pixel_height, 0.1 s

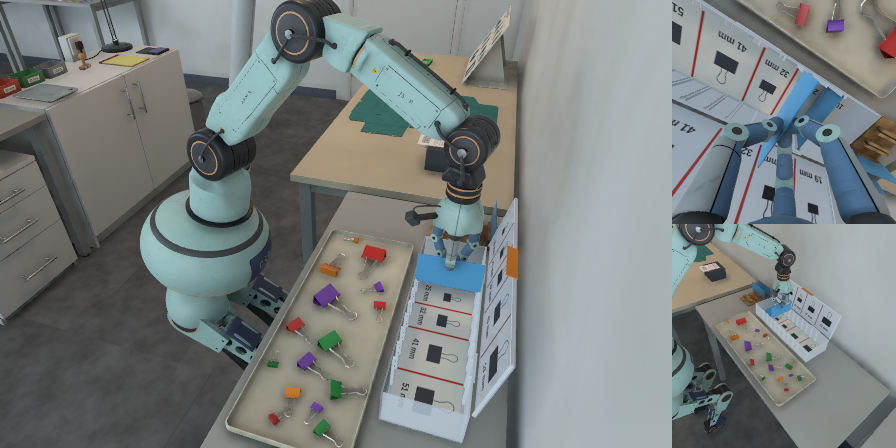R 220 586 685, 0 100 -1, 32 1 95, 0, tips 0 -8 145, 5 4 145, -4 4 145. Base. Camera 714, 0 59 81, 100 0 0

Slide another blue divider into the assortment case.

R449266114501500501543t500529478i466480465m534479463 B500500500
